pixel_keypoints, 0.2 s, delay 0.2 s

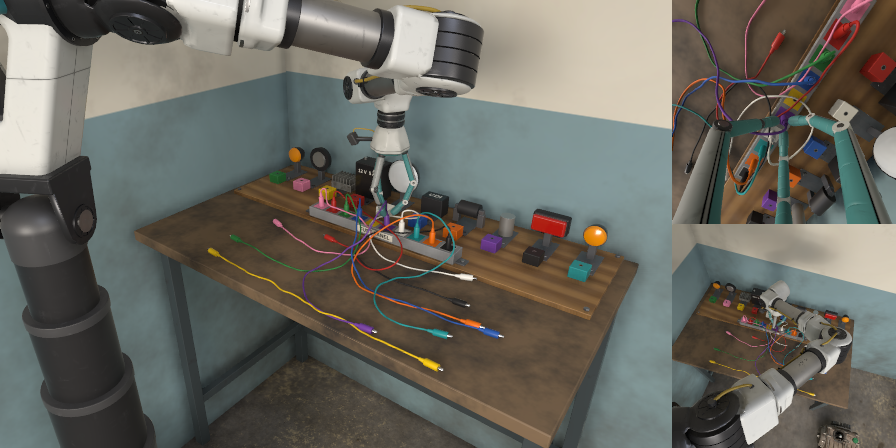R 119 -33 1211, 1 89 46, 59 -37 71, 16, tips 0 -15 199, 12 7 199, -12 7 199. Base. Camera 608, -1 -89 -46

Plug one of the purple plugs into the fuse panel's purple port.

R551405503547479505553473500t500505500i496497501m503499500 B500500500
